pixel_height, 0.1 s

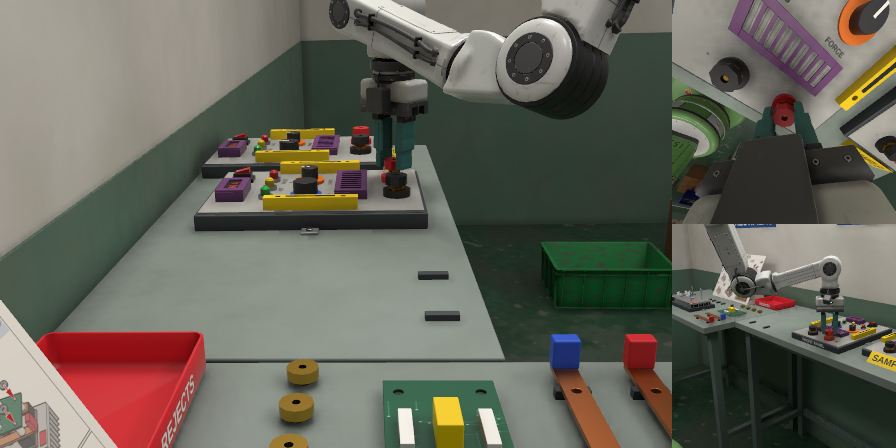R 83 249 1110, 0 100 0, -71 0 70, 29. Base. Camera 310, -1 30 95, 100 3 0

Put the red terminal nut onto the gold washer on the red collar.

R393160058500500500496 B500500500
